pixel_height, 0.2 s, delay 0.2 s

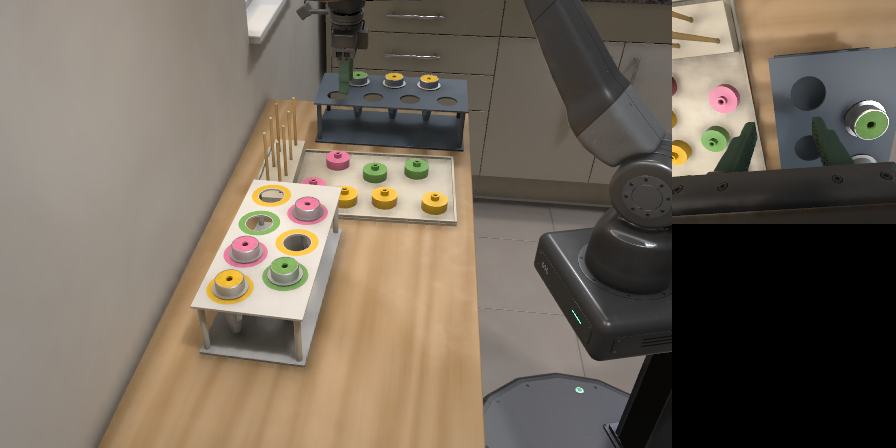R 18 590 1296, 0 100 0, 13 0 99, 58. Base. Camera 737, 0 60 80, 100 1 0

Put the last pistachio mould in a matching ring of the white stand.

R356063148501500500500
